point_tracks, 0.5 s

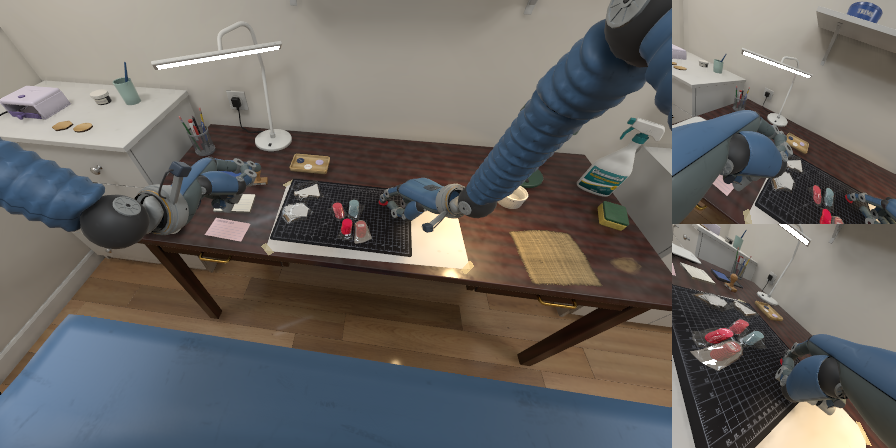R 229 -15 933, -7 52 85, -39 -80 46, 0, tips 56 124 151, 50 176 193, 9 64 103, -19 60 95. L -190 -75 685, 69 15 70, 46 66 -60, 0, tips 56 -124 152, 49 -169 198, 9 -65 103, -18 -60 95. Camera 704, 0 -65 -76
0: (413.4, 197.4, 0.832)
1: (403.9, 221.0, 0.929)
2: (400.9, 216.4, 0.938)
3: (0.056, 0.124, 0.151)
4: (0.050, 0.176, 0.193)
5: (0.009, 0.064, 0.103)
6: (-0.019, 0.060, 0.095)
10: (209.9, 180.4, 0.601)
11: (260.0, 195.4, 0.680)
12: (257.6, 190.6, 0.691)
13: (0.056, -0.124, 0.152)
14: (0.049, -0.169, 0.198)
15: (0.009, -0.065, 0.103)
16: (-0.018, -0.060, 0.095)

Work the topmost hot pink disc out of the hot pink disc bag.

0: (417.8, 186.3, 0.772)
1: (408.1, 212.9, 0.869)
2: (404.0, 208.4, 0.877)
3: (0.055, 0.124, 0.151)
4: (0.050, 0.175, 0.194)
10: (224.3, 169.2, 0.656)
11: (268.1, 191.7, 0.724)
12: (268.1, 186.2, 0.736)
13: (0.056, -0.124, 0.151)
14: (0.050, -0.176, 0.194)
